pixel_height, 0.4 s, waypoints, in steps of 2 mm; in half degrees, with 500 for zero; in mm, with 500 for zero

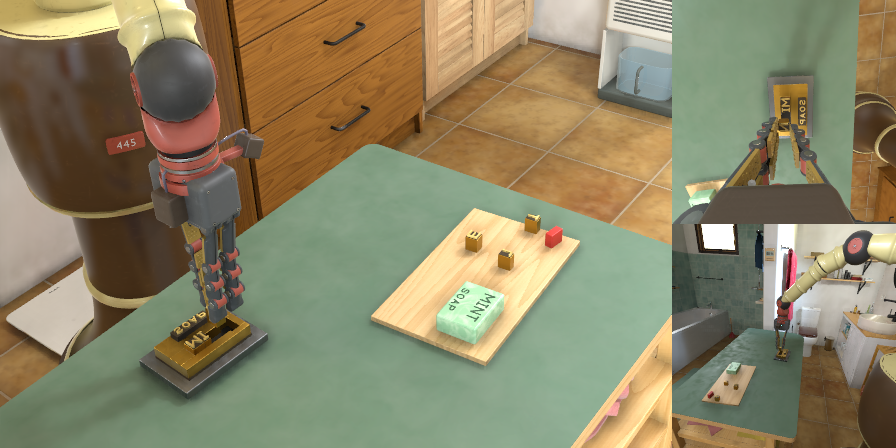R -189 704 861, 1 100 -1, -74 1 68, 17. Camera 1592, -4 58 81, 100 7 0

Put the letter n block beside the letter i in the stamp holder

R208298442502501501496
